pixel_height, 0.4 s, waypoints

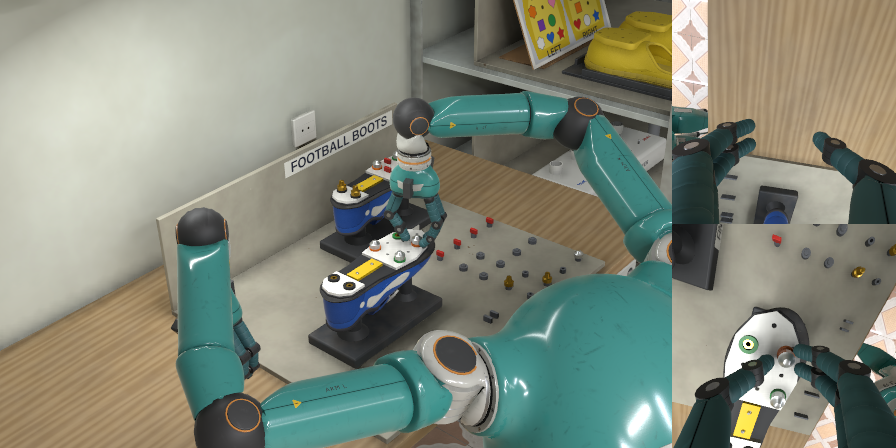R 100 904 1500, 0 100 0, 93 0 -37, 21, tips 0 -19 146, 12 18 147, -12 19 147. L -219 899 1138, 1 100 1, -82 0 58, 62, tips 0 40 145, 12 -39 146, -12 -39 147. Base. Camera 1076, -3 50 86, 100 5 0

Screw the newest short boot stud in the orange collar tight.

R415235172500402500501t500499500i500500500m500499500 L222364177500500500501t500500500i500500500m500500500 B500500500
